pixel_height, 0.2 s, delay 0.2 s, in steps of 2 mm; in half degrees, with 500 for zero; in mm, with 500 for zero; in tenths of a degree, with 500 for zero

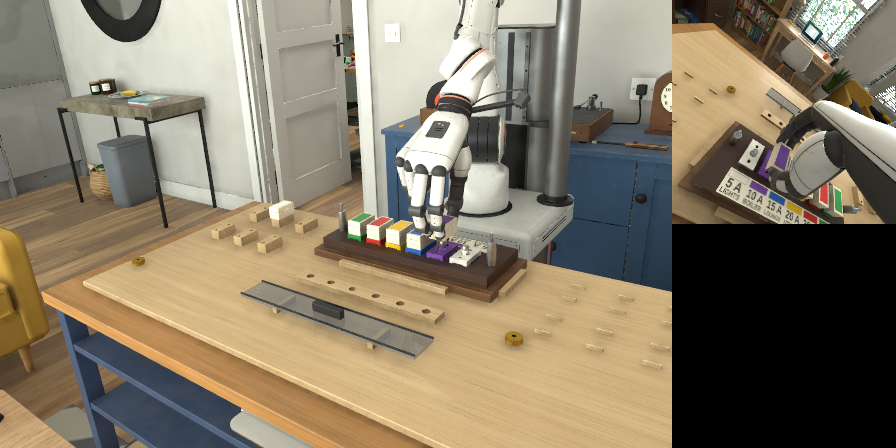R 166 403 981, 0 100 1, -62 0 -79, 48, tips 21 31 176, 33 100 178, 9 101 177, -14 61 80, -31 60 72. Base. Camera 1358, -3 37 93, 100 7 0

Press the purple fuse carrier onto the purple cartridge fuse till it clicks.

R441226472500500500485t503530493i498484497m500487496r500500500l501500500
